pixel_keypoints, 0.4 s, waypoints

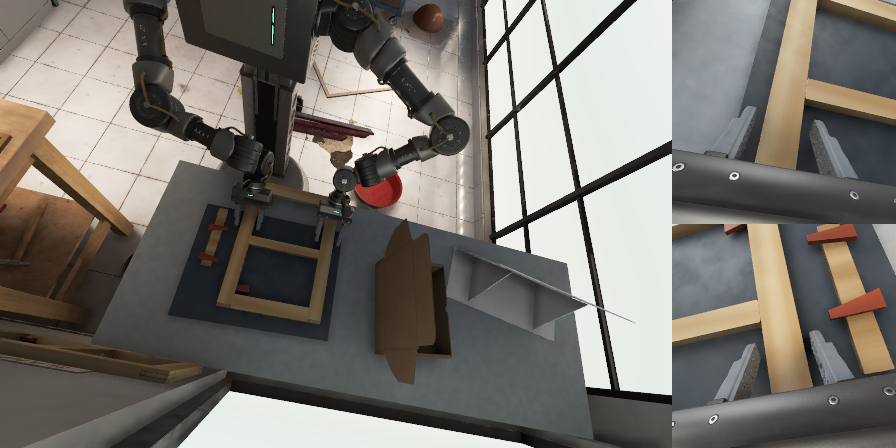R -277 -2 964, -25 87 42, -97 -22 -13, 56. L -27 50 996, -26 90 34, -96 -22 -15, 61. Base. Camera 1803, 21 -38 -90

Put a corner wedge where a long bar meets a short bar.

R417444495425501496398492495 L500470497478517496505526498 B500500500
